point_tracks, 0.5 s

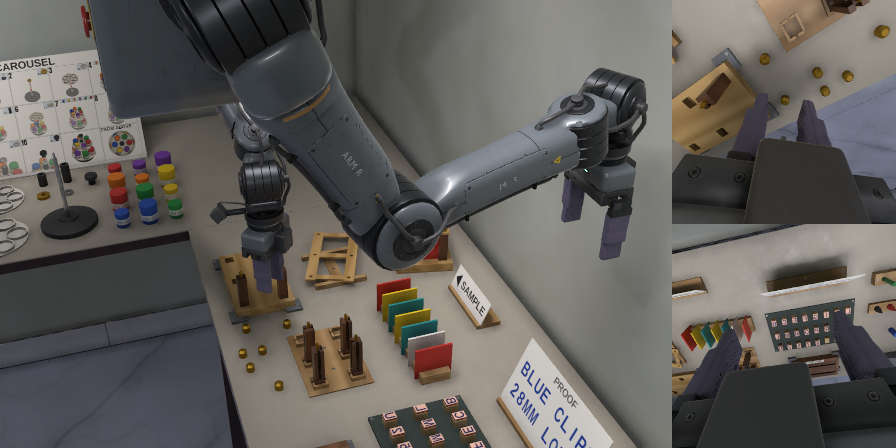R 370 10 1201, 3 84 54, 29 51 -81, 94. L -122 102 1524, 3 84 54, -43 50 -75, 32. Base. Camera 1035, -3 -84 -54
0: (601.3, 157.1, 1.136)
1: (568.9, 210.6, 1.247)
2: (611.2, 251.1, 1.155)
10: (264.3, 223.5, 1.459)
11: (262.1, 286.0, 1.504)
12: (275.9, 270.6, 1.543)
base: (0.000, 0.000, 0.000)

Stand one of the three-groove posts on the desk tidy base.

0: (601.3, 157.0, 1.136)
1: (568.9, 210.4, 1.247)
2: (611.1, 251.0, 1.155)
10: (281.4, 235.3, 1.426)
11: (274.5, 297.0, 1.476)
12: (296.5, 284.5, 1.505)
